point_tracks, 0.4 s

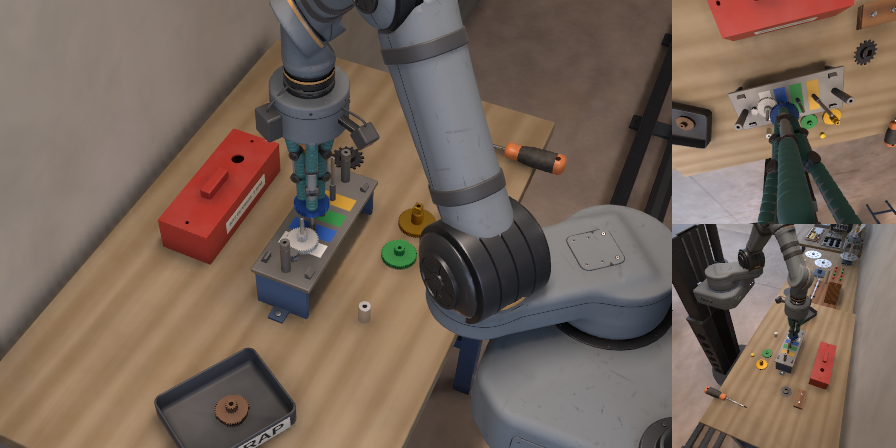R -34 -41 1268, -1 67 74, -8 -74 67, 11. Base. Camera 1059, 0 -67 -74
0: (309.1, 128.8, 1.179)
1: (311.0, 201.5, 1.258)
2: (309.6, 185.3, 1.279)
base: (0.000, 0.000, 0.000)

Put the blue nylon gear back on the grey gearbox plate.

0: (309.4, 136.1, 1.188)
1: (311.1, 206.6, 1.269)
2: (310.0, 192.8, 1.286)
